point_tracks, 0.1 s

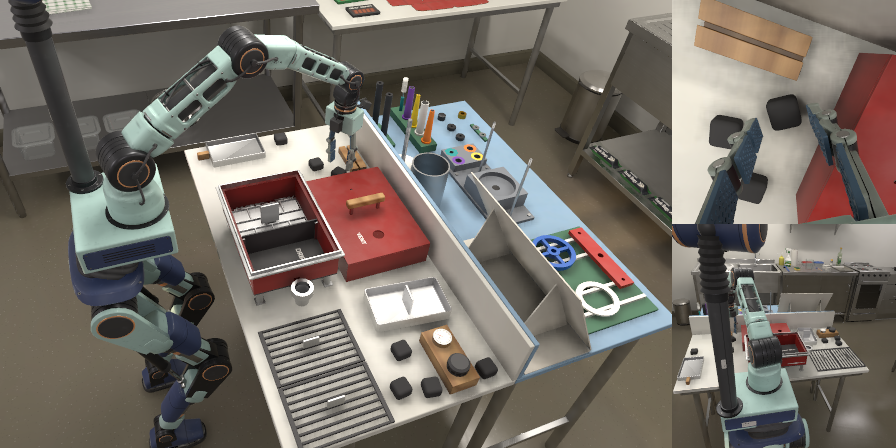R 14 -197 1727, -6 71 70, 81 44 -38, 54. Base. Camera 1940, 6 -71 -70
0: (342.5, 125.5, 1.643)
1: (329.8, 153.4, 1.741)
2: (349.7, 163.1, 1.713)
base: (0.000, 0.000, 0.000)

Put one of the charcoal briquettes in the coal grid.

0: (341.6, 128.3, 1.648)
1: (329.1, 156.0, 1.747)
2: (348.8, 165.7, 1.719)
